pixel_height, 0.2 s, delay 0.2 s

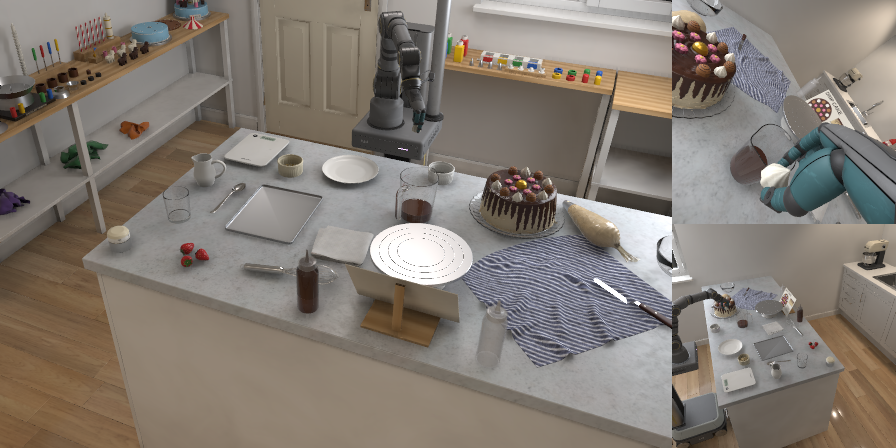R 267 914 1871, 0 100 0, 16 0 -99, 14, tips 13 21 104, 12 57 105, 6 37 54. Base. Camera 1162, 1 57 82, 100 -1 0

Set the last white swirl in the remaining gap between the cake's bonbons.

R416126247500500500486t500507499i501492498m500500500 B488622501
